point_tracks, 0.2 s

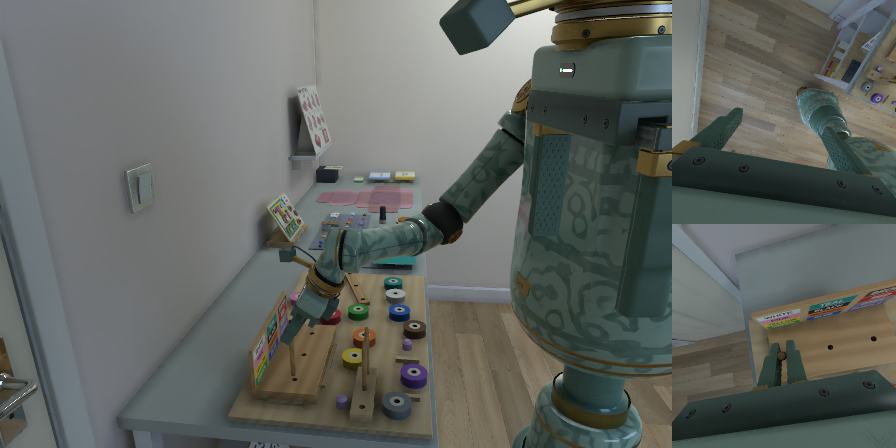R -89 211 892, -51 79 35, 15 -31 94, 9. L 155 15 293, 3 95 32, 1 -32 95, 110. Base. Camera 611, -3 -95 -31
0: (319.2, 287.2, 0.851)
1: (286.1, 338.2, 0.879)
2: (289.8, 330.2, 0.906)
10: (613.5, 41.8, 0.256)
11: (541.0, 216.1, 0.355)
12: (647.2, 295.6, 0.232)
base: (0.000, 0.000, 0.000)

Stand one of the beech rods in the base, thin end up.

0: (319.2, 287.7, 0.851)
1: (286.7, 337.6, 0.883)
2: (289.3, 331.9, 0.901)
10: (613.7, 41.7, 0.255)
11: (541.1, 216.0, 0.355)
12: (647.5, 295.6, 0.232)
